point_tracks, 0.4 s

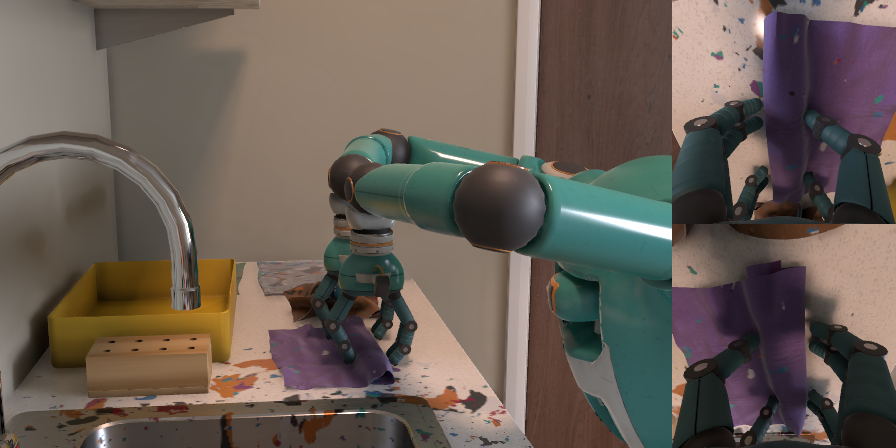R 28 161 1280, 1 98 18, 99 -3 11, 55, tips 0 -36 145, 12 36 146, -12 36 147. L 49 182 1172, 0 98 19, -99 2 -10, 45, tips 0 31 145, 12 -31 146, -12 -32 146. Base. Camera 412, -1 -98 -18
0: (352.5, 251.5, 1.258)
1: (329.1, 328.7, 1.276)
2: (377.2, 326.3, 1.285)
3: (0.000, -0.036, 0.145)
4: (0.012, 0.036, 0.146)
5: (-0.012, 0.036, 0.147)
10: (370.5, 269.2, 1.149)
11: (347.0, 352.6, 1.168)
12: (392.6, 350.9, 1.175)
13: (0.000, 0.031, 0.145)
14: (0.012, -0.031, 0.146)
15: (-0.012, -0.032, 0.146)
base: (0.000, 0.000, 0.000)

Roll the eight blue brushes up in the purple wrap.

0: (351.2, 251.5, 1.258)
1: (331.9, 328.5, 1.277)
2: (372.4, 326.4, 1.284)
3: (0.000, -0.029, 0.145)
4: (0.012, 0.030, 0.146)
5: (-0.012, 0.030, 0.146)
10: (369.0, 269.3, 1.149)
11: (347.6, 352.6, 1.168)
12: (388.9, 351.1, 1.174)
13: (0.000, 0.028, 0.145)
14: (0.012, -0.027, 0.147)
15: (-0.012, -0.027, 0.147)
